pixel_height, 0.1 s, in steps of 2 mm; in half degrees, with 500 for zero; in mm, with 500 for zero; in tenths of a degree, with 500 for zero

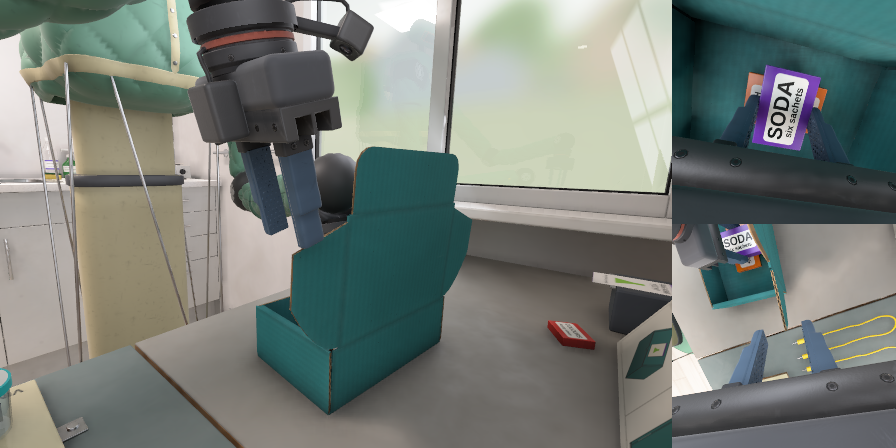R -37 47 268, 18 96 23, 68 5 -73, 39. L 33 225 445, 17 97 -18, -73 0 -68, 52. Base. Camera 1004, 0 17 99, 100 -2 0

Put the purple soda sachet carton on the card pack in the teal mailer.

R289223479 L354329386500500500512 B500500500
